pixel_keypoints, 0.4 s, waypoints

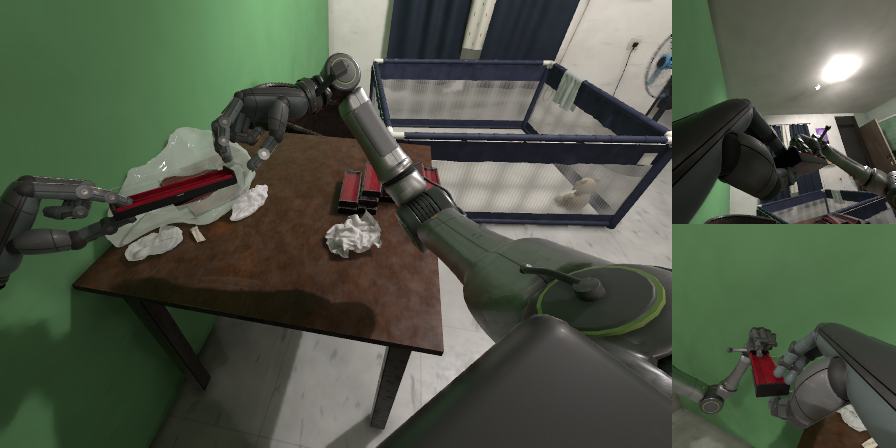R -161 -115 532, -30 94 -16, -91 -33 -23, 26, tips 18 34 148, 28 78 149, 7 78 149, -12 48 78, -25 47 71. L -309 -24 449, 80 -14 59, -4 96 29, 0, tips 18 -40 148, 20 -62 148, 7 -54 75, -12 -51 66, -26 -50 61. Camera 1382, 0 -74 -67

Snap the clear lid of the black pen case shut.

R459349580429421515411407559t500500500i500500500m500500500l500500500 L168490500287485501284461498t505468486i505525487m500500500r500500500l501500500
